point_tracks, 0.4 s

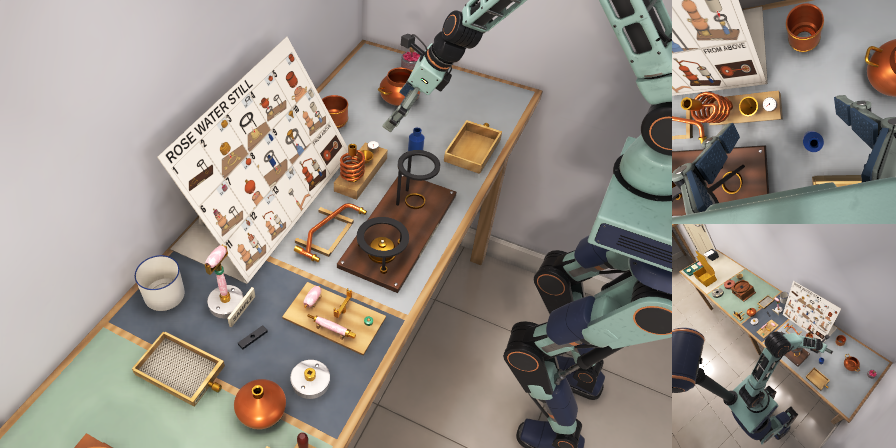R 146 -278 1645, -44 48 76, 34 -69 64, 133. Base. Camera 1167, -1 -68 -74
0: (421.4, 77.4, 1.554)
1: (385.8, 128.0, 1.596)
2: (403.5, 91.5, 1.694)
base: (0.000, 0.000, 0.000)

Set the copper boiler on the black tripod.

0: (427.5, 54.3, 1.618)
1: (391.4, 101.9, 1.665)
2: (412.6, 69.1, 1.759)
